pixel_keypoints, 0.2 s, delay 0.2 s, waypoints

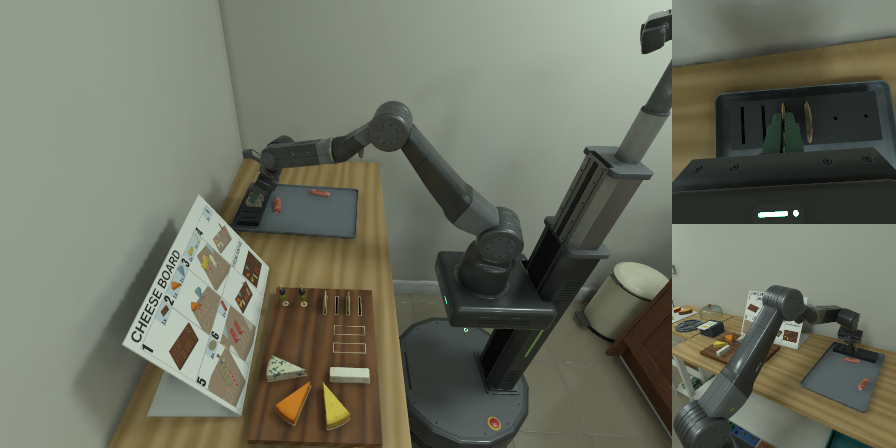R -285 -88 1242, -53 63 57, 8 -63 77, 3. Base. Camera 782, 2 -77 -63

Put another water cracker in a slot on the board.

R432418491415458488418451495 B500500499
